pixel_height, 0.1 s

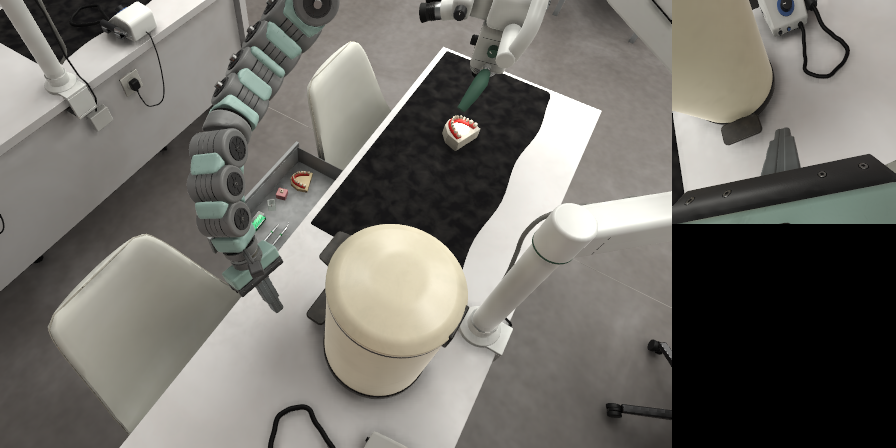R -100 929 368, 33 89 -32, -69 0 -73, 0. Base. Camera 1185, 3 85 53, 100 -3 0

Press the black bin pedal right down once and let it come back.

R275304256500500500501 B514552463
